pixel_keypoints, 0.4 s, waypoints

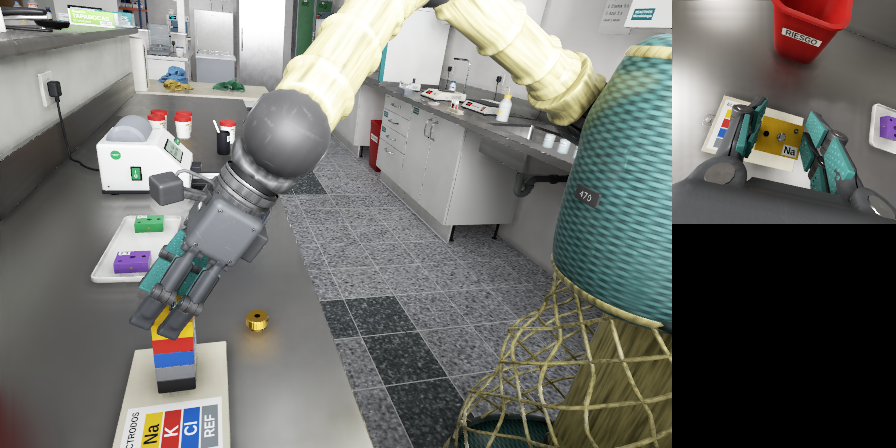R -192 85 460, -62 76 19, -26 -43 86, 53. Camera 413, 10 -90 -42

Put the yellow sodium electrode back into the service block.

R389490501324649487331581511
